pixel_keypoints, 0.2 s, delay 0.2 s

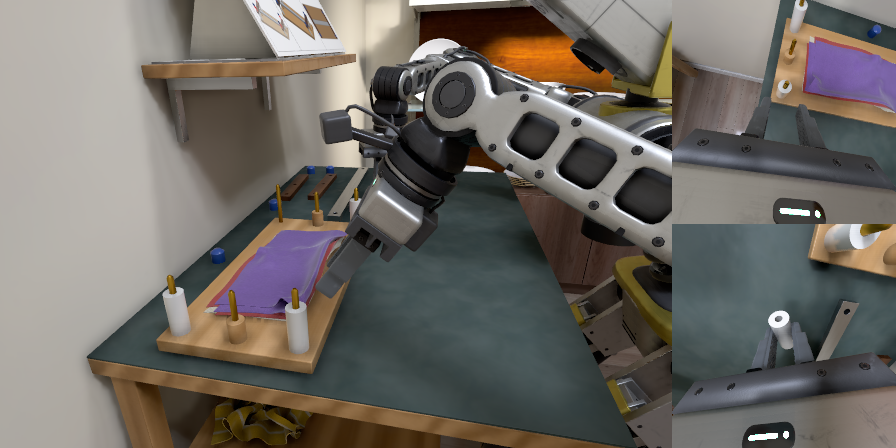R 104 -77 869, -1 90 44, -99 6 -15, 21. L -1 51 433, -53 71 45, 23 -39 89, 36. Base. Camera 342, -3 -92 -39

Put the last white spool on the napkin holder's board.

R545348544549434508540434515 L568442500504552500492591500
